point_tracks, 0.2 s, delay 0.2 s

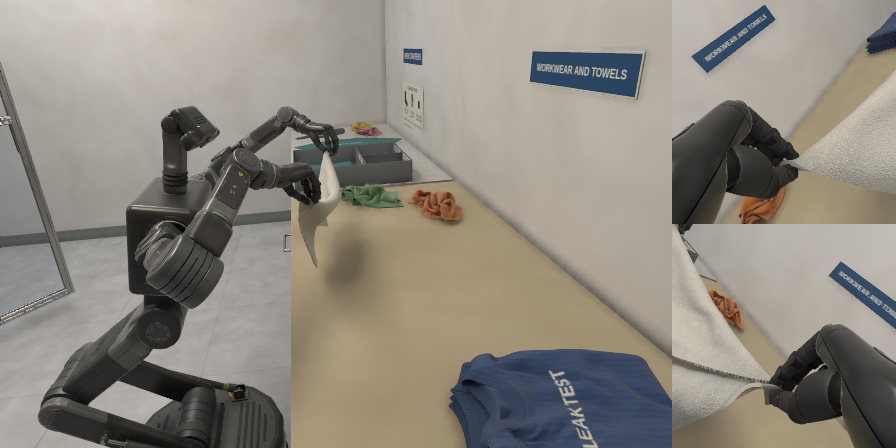R -70 -67 1135, 42 66 62, 62 -71 33, 0, tips 15 37 125, 21 52 126, 4 53 126, -12 47 122, -28 49 109. L -19 -253 1589, 47 88 6, -70 32 64, 0, tips 14 -39 124, 22 -52 126, 4 -48 125, -12 -47 122, -27 -49 109. Base. Camera 1458, -6 -93 -37
0: (284.1, 161.2, 1.060)
1: (304.9, 199.2, 1.131)
2: (310.0, 193.6, 1.138)
3: (0.015, 0.037, 0.125)
4: (0.021, 0.052, 0.126)
5: (0.004, 0.053, 0.126)
6: (-0.012, 0.047, 0.122)
7: (-0.028, 0.049, 0.109)
10: (313.8, 121.5, 1.581)
11: (327.7, 153.0, 1.595)
12: (331.6, 150.6, 1.582)
13: (0.014, -0.039, 0.124)
14: (0.022, -0.052, 0.126)
15: (0.004, -0.048, 0.125)
16: (-0.012, -0.047, 0.122)
17: (-0.027, -0.049, 0.109)
base: (0.000, 0.000, 0.000)

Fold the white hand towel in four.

0: (289.6, 177.1, 1.074)
1: (309.9, 213.6, 1.146)
2: (314.8, 208.1, 1.152)
3: (0.019, 0.073, 0.105)
4: (0.019, 0.030, 0.116)
5: (0.005, 0.041, 0.120)
10: (317.2, 132.4, 1.595)
11: (331.1, 163.5, 1.609)
12: (334.9, 161.2, 1.596)
13: (0.019, -0.074, 0.106)
14: (0.018, -0.029, 0.115)
15: (0.005, -0.040, 0.120)
16: (-0.012, -0.048, 0.122)
base: (0.000, 0.000, 0.001)
